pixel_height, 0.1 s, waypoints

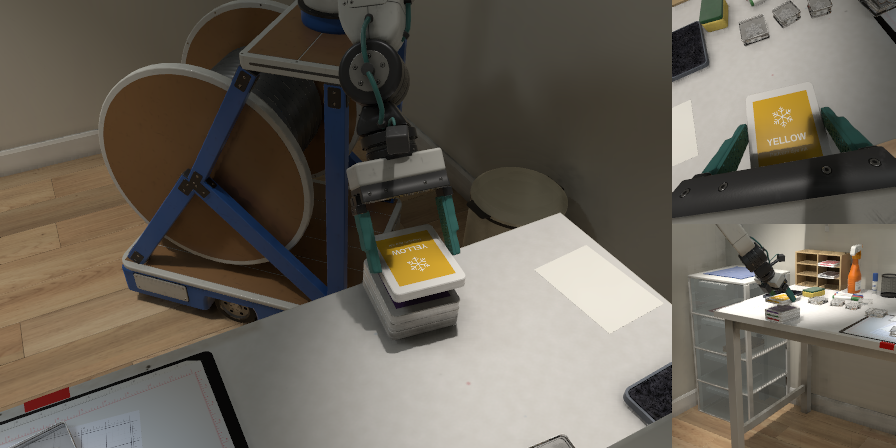R 94 521 564, 21 74 -64, -95 0 -31, 93. Camera 607, 0 64 77, 100 0 0

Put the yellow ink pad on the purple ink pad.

R412253085500499500495
